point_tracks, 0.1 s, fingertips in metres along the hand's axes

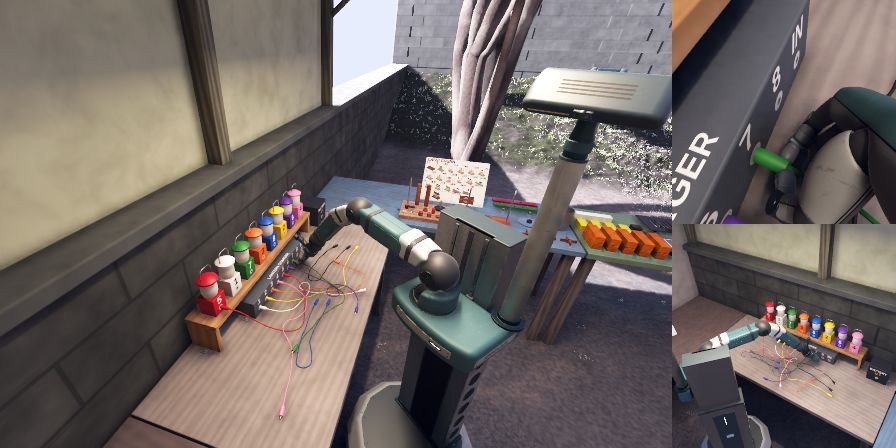R -194 198 1577, -64 72 25, 27 -10 96, 0, tips 14 36 104, 18 57 108, 7 44 66. Base. Camera 1752, 2 -86 -51
0: (310.7, 246.1, 1.547)
1: (294.8, 263.7, 1.568)
2: (296.4, 262.8, 1.587)
3 thumb: (0.014, 0.036, 0.104)
4 index: (0.018, 0.057, 0.108)
5 middle: (0.007, 0.044, 0.066)
base: (0.000, 0.000, 0.000)

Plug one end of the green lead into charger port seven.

0: (309.4, 245.8, 1.549)
1: (293.7, 263.4, 1.570)
2: (295.2, 262.5, 1.590)
3 thumb: (0.020, 0.052, 0.095)
4 index: (0.023, 0.037, 0.095)
